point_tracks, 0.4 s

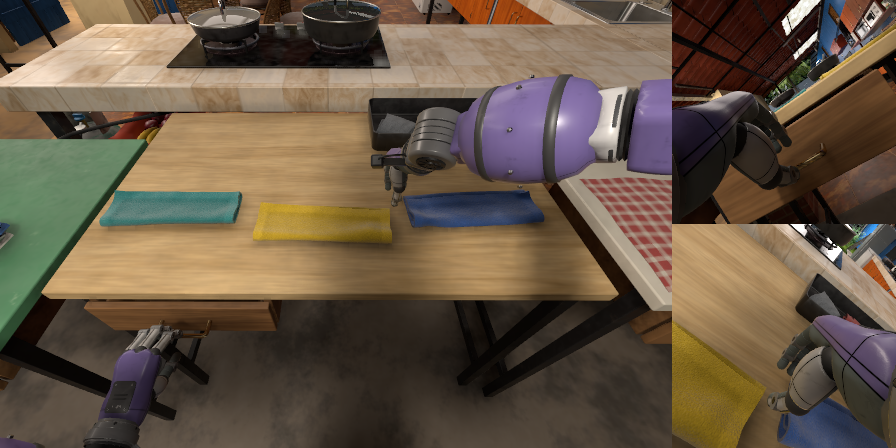R 123 -67 634, 0 66 75, -4 -75 66, 32, tips 15 23 125, 21 71 125, 4 70 125, -12 71 122. L -301 229 550, 0 -8 100, 0 100 8, 27, tips 15 -26 125, 21 -68 125, 4 -68 125, -12 -68 122. Base. Head 0 49. Camera 1306, 0 -66 -75
0: (401.6, 143.3, 0.544)
1: (394.2, 200.1, 0.617)
2: (390.1, 183.6, 0.652)
3: (0.015, 0.023, 0.125)
4: (0.021, 0.071, 0.125)
5: (0.004, 0.070, 0.125)
6: (-0.012, 0.071, 0.122)
10: (128.5, 387.0, 0.430)
11: (173.9, 358.3, 0.552)
12: (172.6, 334.0, 0.548)
13: (0.015, -0.026, 0.125)
14: (0.021, -0.068, 0.125)
15: (0.004, -0.068, 0.125)
16: (-0.012, -0.068, 0.122)
base: (0.000, 0.000, 0.000)
head: (0.001, 0.850)

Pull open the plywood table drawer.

0: (401.7, 143.3, 0.544)
1: (394.3, 200.1, 0.617)
2: (390.1, 183.5, 0.652)
3: (0.015, 0.023, 0.124)
10: (131.3, 384.0, 0.437)
11: (175.4, 356.2, 0.559)
12: (174.3, 332.3, 0.555)
14: (0.021, -0.068, 0.126)
head: (0.002, 0.849)
